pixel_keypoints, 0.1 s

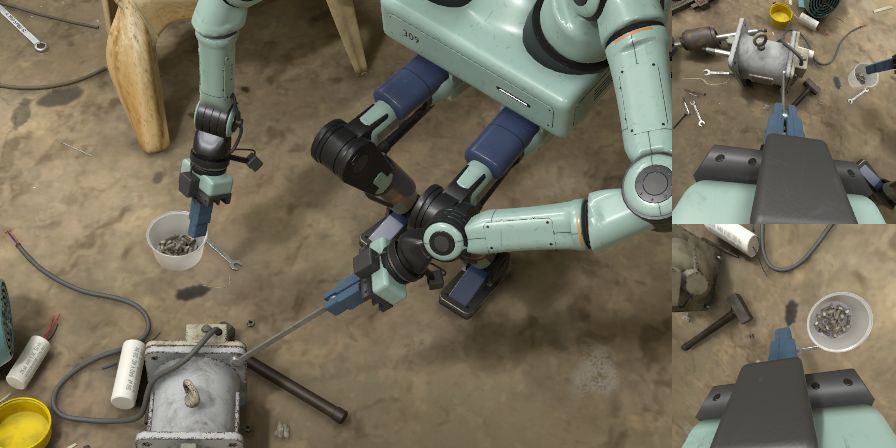R -248 9 2007, -20 87 46, -62 -48 62, 0. L -1 120 1718, -73 47 50, -3 -75 66, 7. Camera 1671, 5 -66 -75

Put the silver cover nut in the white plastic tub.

R379432497378528494362508503 L557562500498607499498622501
